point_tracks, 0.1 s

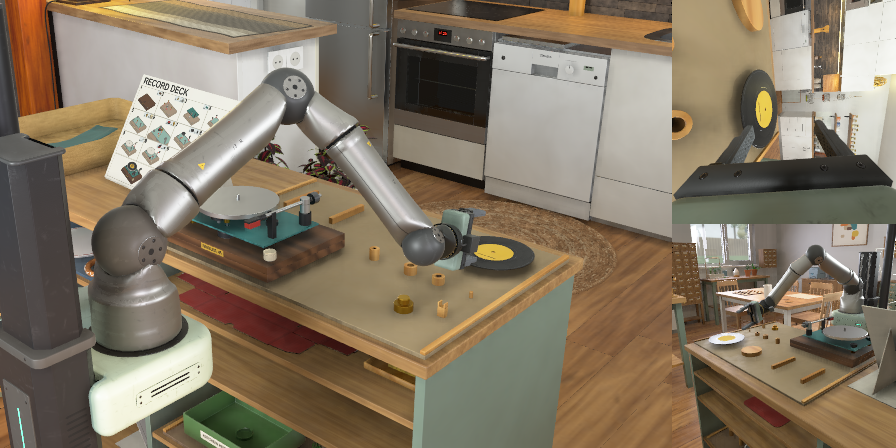R 281 24 1729, 55 -6 83, 16 -97 -17, 86. Base. Camera 784, 1 -92 -38
0: (447.5, 239.5, 1.629)
1: (468.6, 260.2, 1.738)
2: (478.4, 209.6, 1.720)
base: (0.000, 0.000, 0.000)

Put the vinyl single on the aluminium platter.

0: (446.8, 247.1, 1.636)
1: (467.9, 267.4, 1.745)
2: (477.6, 217.0, 1.727)
